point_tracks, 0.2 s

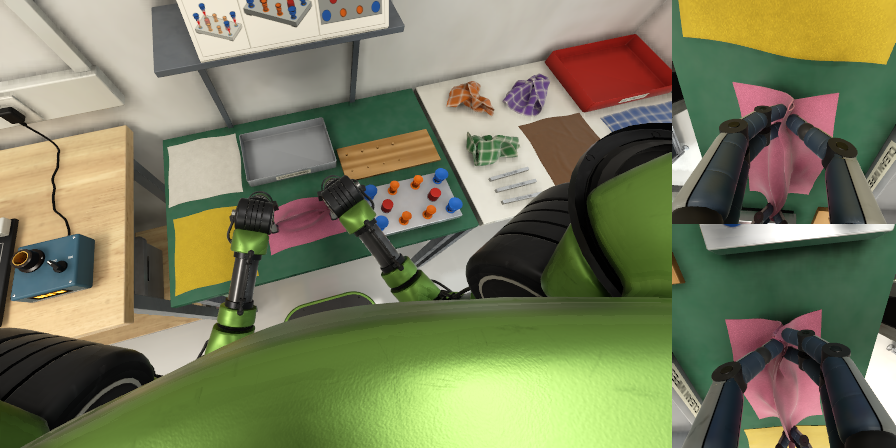R -3 -41 844, 0 37 93, 26 90 -36, 0, tips 0 -9 146, 12 6 148, -12 5 147. L -196 4 827, 0 37 93, -26 -90 36, 0, tips 0 11 147, 12 -5 148, -12 -5 148. Base. Head -15 69. Camera 1630, 0 -36 -93
0: (333.6, 191.2, 0.733)
1: (333.1, 207.0, 0.848)
2: (334.7, 212.6, 0.841)
3: (0.000, -0.009, 0.146)
4: (0.012, 0.006, 0.148)
5: (-0.012, 0.005, 0.147)
10: (260.6, 207.5, 0.716)
11: (270.0, 221.3, 0.831)
12: (271.1, 227.2, 0.823)
13: (0.000, 0.011, 0.147)
14: (0.012, -0.005, 0.148)
15: (-0.012, -0.005, 0.148)
base: (0.000, 0.000, 0.000)
head: (-0.260, 1.199)

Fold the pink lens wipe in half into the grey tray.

0: (333.5, 187.9, 0.719)
1: (333.0, 204.4, 0.834)
2: (334.6, 210.1, 0.827)
3: (0.000, 0.009, 0.138)
4: (0.012, -0.008, 0.141)
5: (-0.012, -0.008, 0.141)
10: (259.2, 204.5, 0.702)
11: (268.9, 219.0, 0.817)
12: (270.1, 225.1, 0.809)
13: (0.000, -0.008, 0.137)
14: (0.012, 0.010, 0.140)
15: (-0.012, 0.012, 0.140)
